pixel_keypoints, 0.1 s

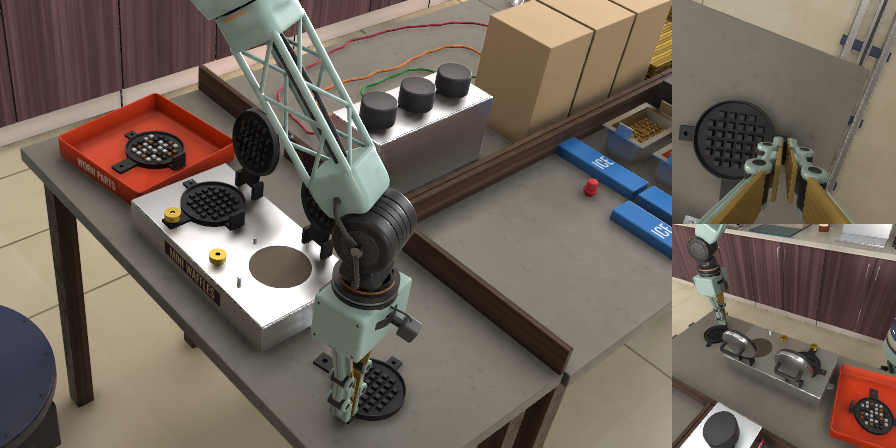R 12 266 1364, -11 77 63, -59 46 -66, 4. Base. Camera 1045, 10 -77 -63

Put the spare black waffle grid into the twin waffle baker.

R518676496512753495505765497 B500500500
